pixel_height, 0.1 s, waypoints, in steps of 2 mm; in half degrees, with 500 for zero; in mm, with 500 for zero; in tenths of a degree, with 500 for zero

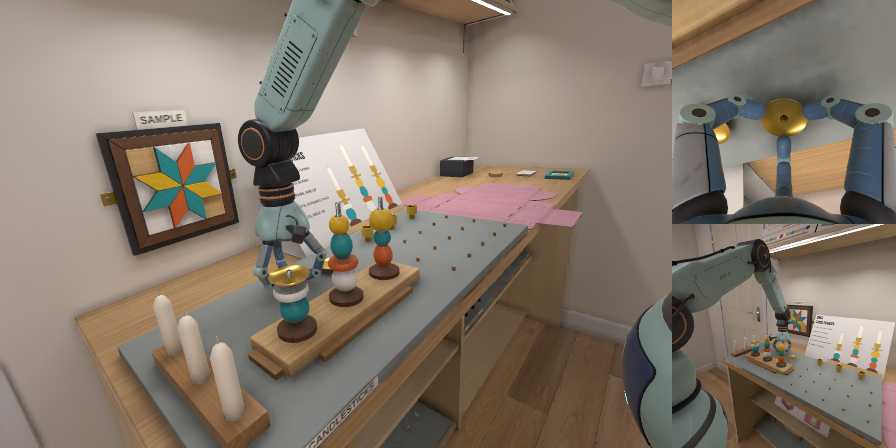R -111 280 549, 0 100 -1, -100 1 6, 45, tips 0 -31 132, 26 15 132, -26 15 132. Base. Camera 1109, -3 31 95, 100 9 0

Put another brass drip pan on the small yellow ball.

R289275419500500500485t500506498i492496497m508496497 B500501500
